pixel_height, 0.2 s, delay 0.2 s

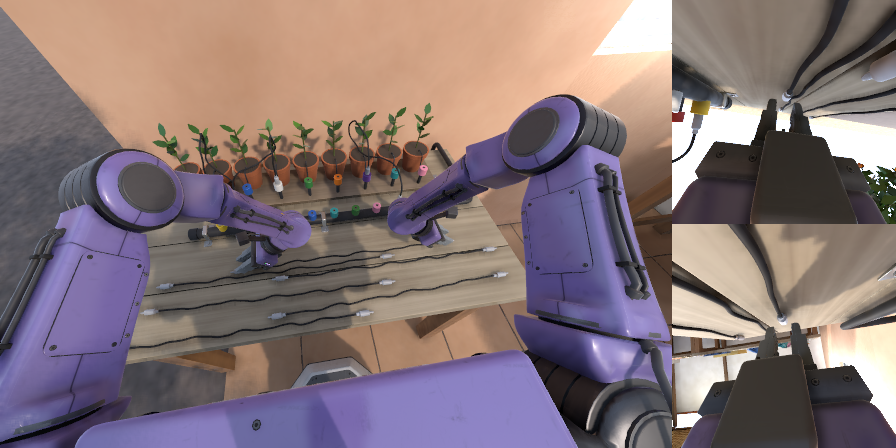R 329 621 388, 76 64 10, -14 0 99, 22. L -262 621 297, -75 64 -15, 19 0 -98, 22. Base. Camera 658, 0 82 57, 100 0 0

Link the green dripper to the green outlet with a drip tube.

R445238022500500500500 L239265023500500500500 B500500500
